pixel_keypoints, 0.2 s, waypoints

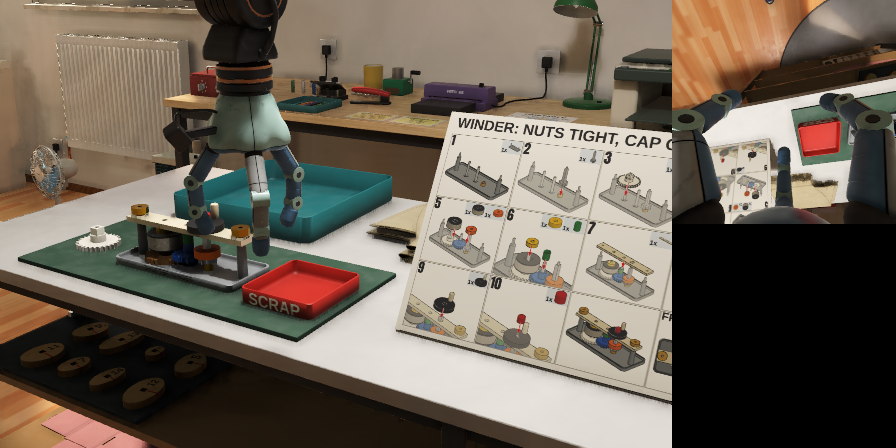R -94 2 897, 1 95 31, -26 -29 92, 95, tips 0 -60 146, 46 27 147, -46 27 147. Base. Camera 460, -1 -95 -31

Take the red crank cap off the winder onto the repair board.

R395327540393500549407464529t500509500i490494500m510494500
